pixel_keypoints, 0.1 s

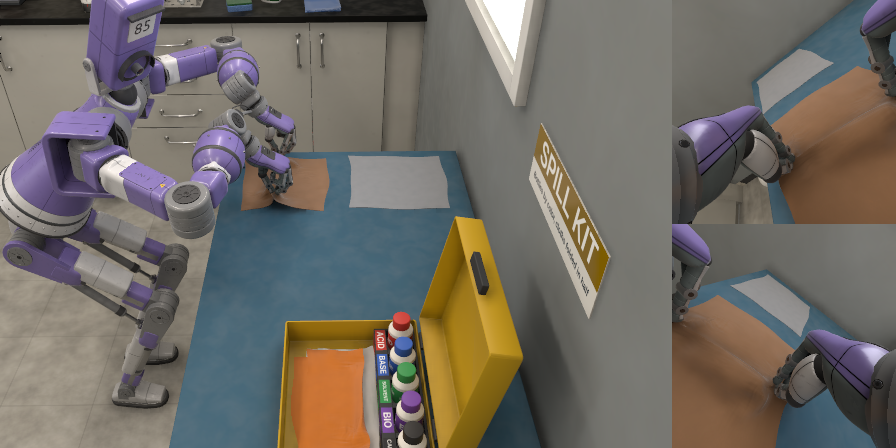R -153 -90 1723, 1 78 62, 100 -2 0, 0, tips 15 35 123, 23 47 125, 6 49 122, -10 43 56. L -152 -200 1866, 0 78 63, -100 0 -1, 0, tips 14 -37 123, 22 -44 123, 6 -50 125, -11 -43 56. Base. Camera 1838, 0 -78 -62

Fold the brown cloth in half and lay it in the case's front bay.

R437384497t502516494i497489495m500497498r500499500 L443332497t503484494i498507497m499509496r500500500 B500500500
